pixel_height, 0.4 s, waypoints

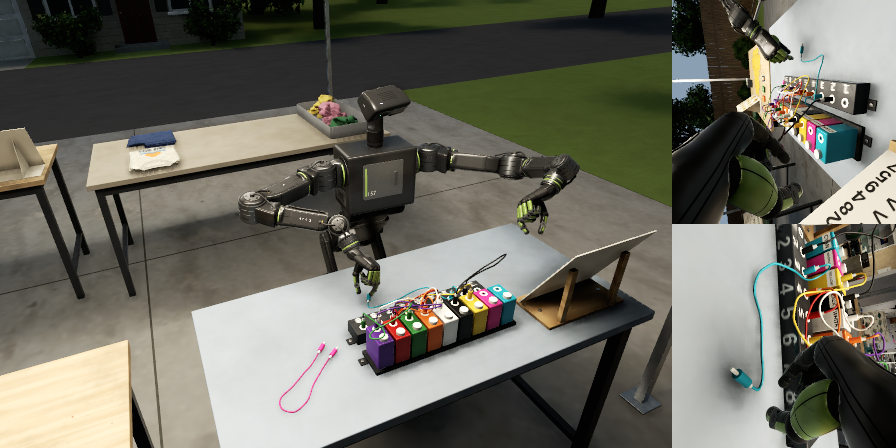R 58 882 1140, -15 89 -44, 95 1 -31, 13, tips 15 27 124, 15 67 125, 7 43 75, -10 40 66, -21 39 59. L 563 695 1168, -6 70 -71, 100 0 -8, 13, tips 15 -27 124, 16 -66 126, 7 -44 74, -10 -40 66, -21 -39 59. Base. Camera 935, -2 49 87, 100 4 0

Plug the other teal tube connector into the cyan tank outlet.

R367295016485485503501t500500500i500500500m500500500r500500500l500500500 L532229240500500500501t500499500i500500500m500500500r500500500l500500500 B500500500
